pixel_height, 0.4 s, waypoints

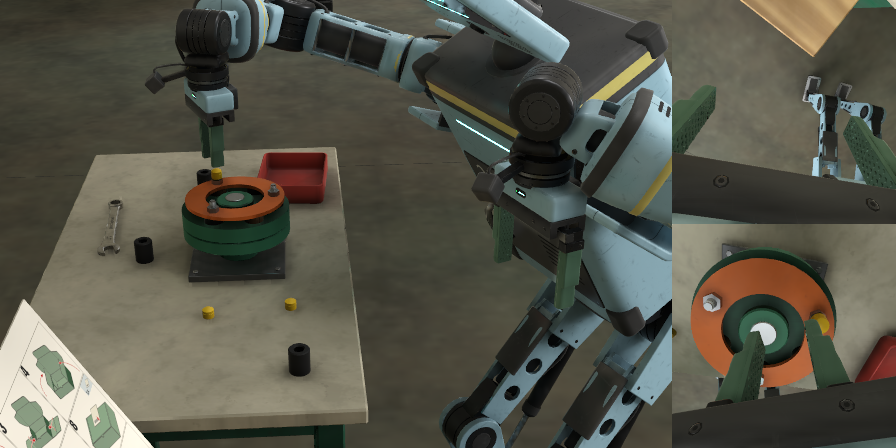R -216 631 1557, -1 100 0, -43 -1 90, 36. L 216 567 1021, 0 100 0, -43 0 90, 110. Base. Camera 817, -1 44 90, 100 2 0

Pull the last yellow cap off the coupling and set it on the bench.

R214146185500500499499 L531272250500500500500 B500500500
